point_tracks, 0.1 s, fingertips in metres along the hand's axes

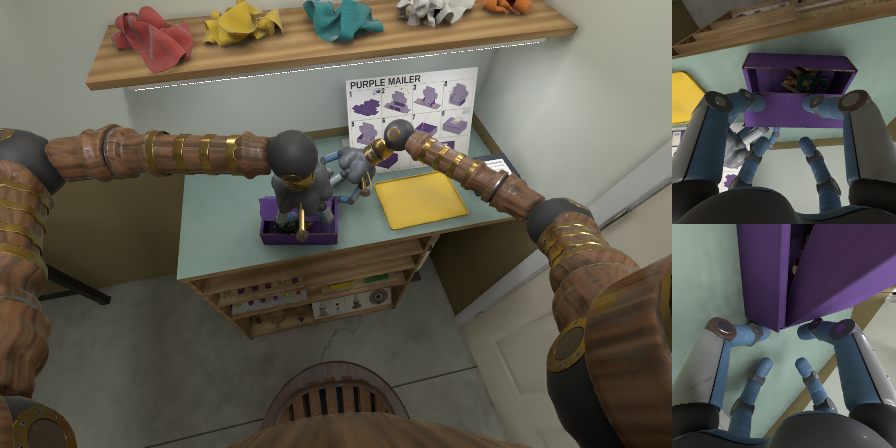R -30 -115 954, -70 43 57, -56 -83 -6, 60, tips 0 -40 179, 39 0 178, 0 40 179, -40 0 179. L -74 -57 759, -2 18 98, -68 72 -15, 78, tips 0 49 179, 49 0 179, 0 -48 179, -49 0 179. Base. Head -7 57. Camera 1645, 0 -54 -84
0: (353.3, 167.0, 0.886)
1: (332.6, 197.5, 0.956)
2: (318.7, 176.7, 0.951)
3 thumb: (0.000, -0.040, 0.179)
4 index: (0.039, 0.000, 0.178)
5 middle: (0.000, 0.040, 0.179)
6 ring: (-0.040, 0.000, 0.179)
10: (301.5, 186.2, 0.641)
11: (292.4, 214.3, 0.752)
12: (319.1, 187.1, 0.766)
13 thumb: (0.000, 0.049, 0.179)
14 index: (0.049, 0.000, 0.179)
15 middle: (0.000, -0.048, 0.179)
16 ring: (-0.049, 0.000, 0.179)
base: (0.000, 0.000, 0.000)
head: (-0.128, 0.998)

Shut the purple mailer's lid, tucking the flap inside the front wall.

0: (353.9, 170.2, 0.884)
1: (333.1, 200.5, 0.955)
2: (319.1, 179.6, 0.950)
4 index: (0.040, 0.000, 0.179)
10: (301.2, 185.9, 0.644)
11: (292.4, 213.6, 0.755)
12: (319.9, 187.3, 0.768)
14 index: (0.049, 0.001, 0.179)
